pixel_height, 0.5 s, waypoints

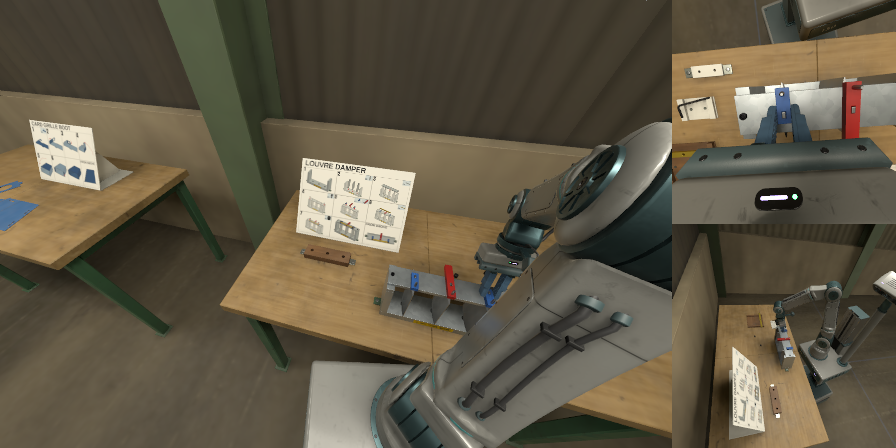R 378 502 280, -7 96 -27, -97 0 26, 17. Base. Camera 679, 0 69 72, 100 0 0

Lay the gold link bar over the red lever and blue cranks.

R491289188500500500517
